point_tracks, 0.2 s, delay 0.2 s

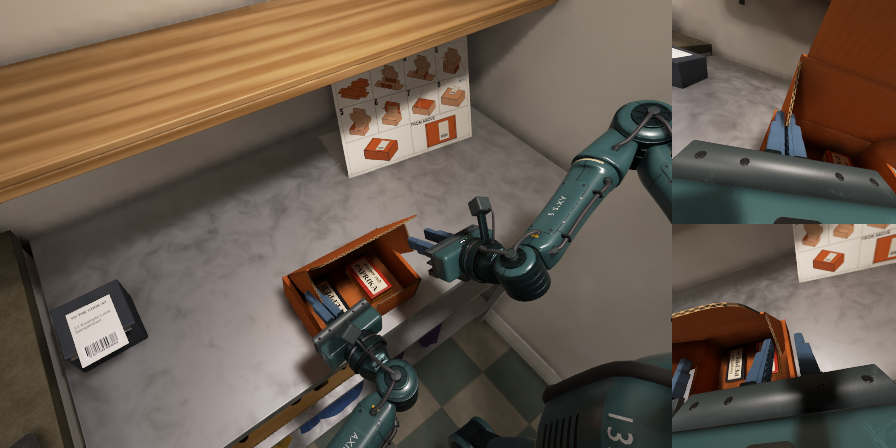R 160 28 722, -47 -19 86, 84 -39 37, 29. L -39 130 698, -62 -52 58, 77 -52 36, 2. Base. Camera 751, 4 -62 -79
0: (471.5, 255.3, 0.619)
1: (411.2, 243.5, 0.713)
2: (431.3, 232.8, 0.731)
10: (357.0, 342.5, 0.629)
11: (317.9, 291.9, 0.702)
12: (308.1, 299.2, 0.694)
base: (0.000, 0.000, 0.000)

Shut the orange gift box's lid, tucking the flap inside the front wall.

0: (492.9, 189.9, 0.587)
1: (426.9, 213.6, 0.678)
2: (442.7, 188.4, 0.703)
10: (357.0, 342.5, 0.630)
11: (317.3, 292.9, 0.703)
12: (308.5, 299.5, 0.696)
